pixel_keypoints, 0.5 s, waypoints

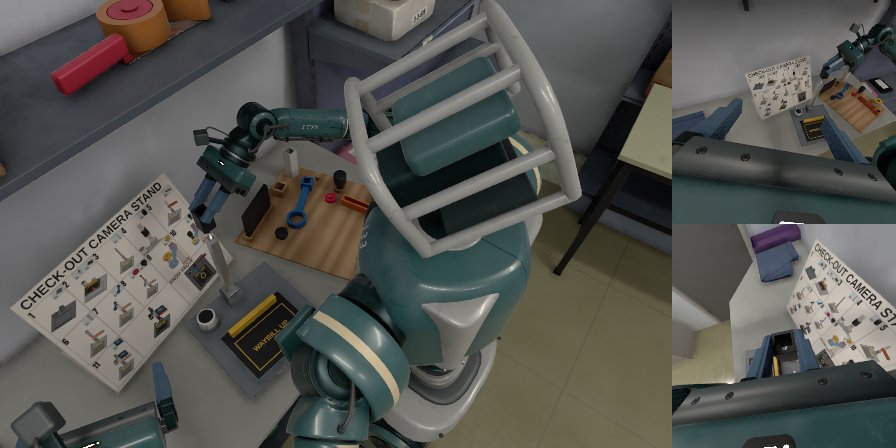R -266 -24 898, -55 83 13, -72 -54 44, 29. L -256 186 496, -42 -28 87, 90 -24 36, 110. Base. Camera 1039, -1 -62 -78

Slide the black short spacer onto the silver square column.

R412496659391569659380553653 L262868500 B500500500
